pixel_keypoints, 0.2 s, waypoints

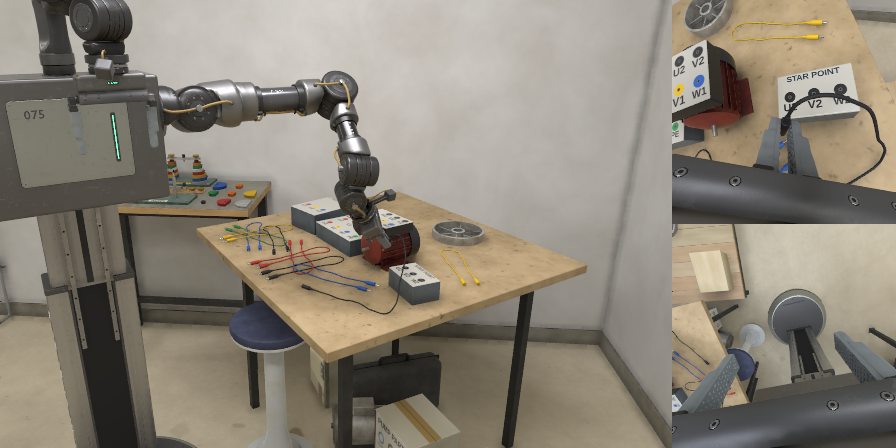R -386 -143 954, 0 94 34, -86 18 -49, 110. L 138 48 1495, 49 58 66, 12 70 -71, 10. Base. Camera 709, 0 -94 -34

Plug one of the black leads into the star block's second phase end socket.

R274274499 L539489497566525492563519489 B500500499
